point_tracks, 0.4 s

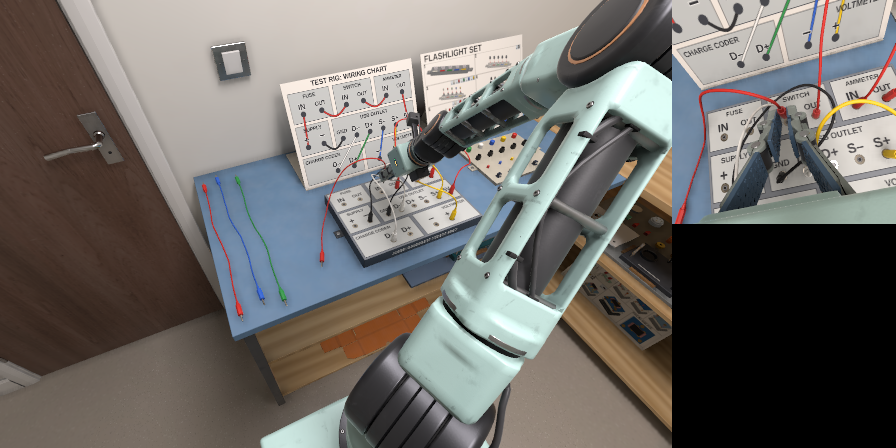R 139 -132 878, -23 12 97, 91 -32 26, 10. Base. Camera 684, 0 -66 -75
0: (406.9, 160.0, 0.762)
1: (382.0, 175.1, 0.874)
2: (392.0, 172.0, 0.882)
base: (0.000, 0.000, 0.000)

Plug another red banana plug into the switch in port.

0: (405.5, 166.9, 0.778)
1: (383.0, 180.7, 0.891)
2: (389.4, 178.6, 0.897)
